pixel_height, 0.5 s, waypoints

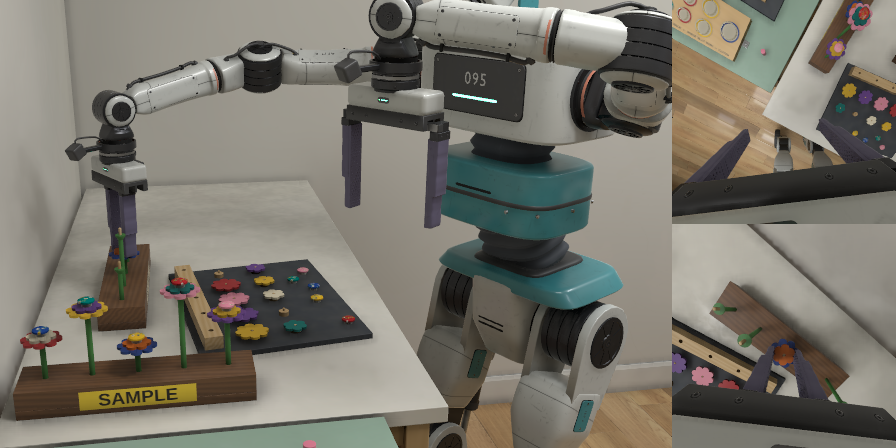R -391 507 1443, 0 100 0, -66 0 75, 36. L 79 321 1085, 0 100 0, -75 0 66, 128. Camera 602, 0 30 95, 100 -1 0

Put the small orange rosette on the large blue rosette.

R123242103500500500511 L390207281
